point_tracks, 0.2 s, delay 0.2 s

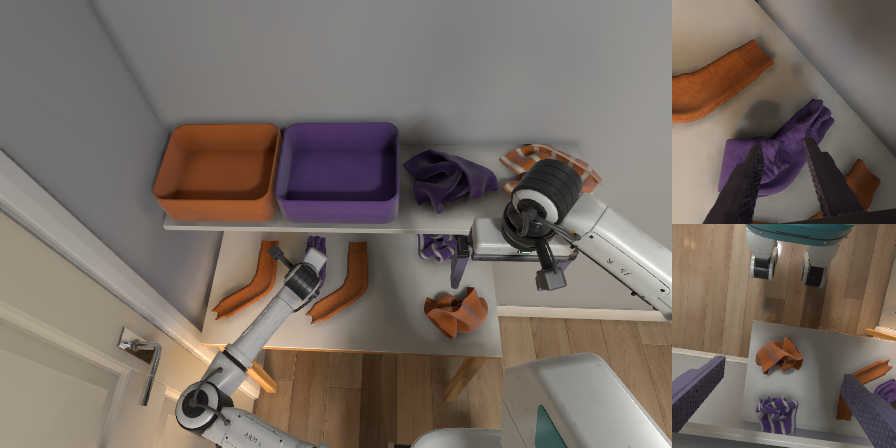R 269 94 757, 8 51 86, -99 -1 10, 128. L -78 113 1213, -2 -4 100, 56 -83 -2, 45. Base. Camera 1923, -8 -51 -86
0: (515.2, 245.9, 0.654)
1: (543.1, 280.6, 0.749)
2: (451.4, 278.4, 0.765)
10: (303.8, 271.8, 1.093)
11: (312.6, 255.2, 1.212)
12: (298.9, 275.3, 1.213)
base: (0.000, 0.000, 0.000)

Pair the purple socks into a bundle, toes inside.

0: (515.0, 245.5, 0.655)
1: (543.0, 280.3, 0.750)
2: (451.4, 278.1, 0.765)
10: (303.1, 280.5, 1.082)
11: (312.1, 263.0, 1.201)
12: (298.3, 283.2, 1.202)
base: (0.021, 0.000, 0.000)
